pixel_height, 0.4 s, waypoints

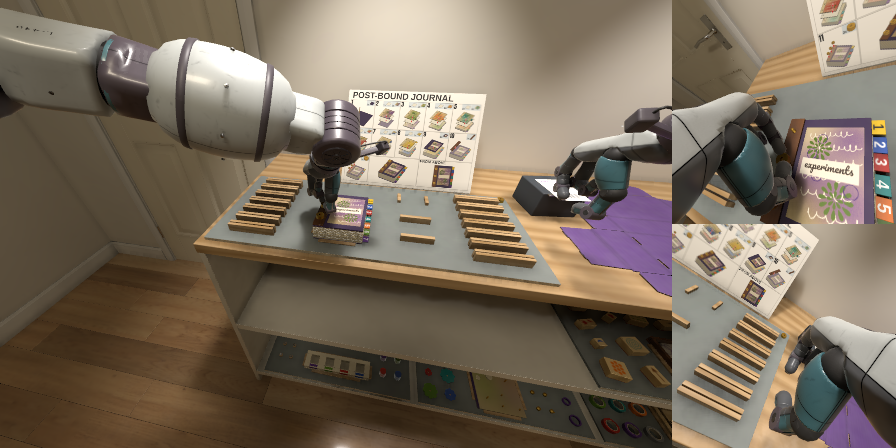R 449 264 401, 0 100 0, 19 0 98, 16, tips 24 33 134, 26 84 135, 9 54 93. L -33 356 540, -1 100 1, 44 2 -90, 4, tips 25 -40 133, 28 -73 135, 9 -55 79. Base. Camera 413, 0 61 79, 100 0 0

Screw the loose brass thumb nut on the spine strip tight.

R569206149500500500499t500500500i500500500m500500500 L322205056500517499496t500488495i501513493m500500500 B500500500
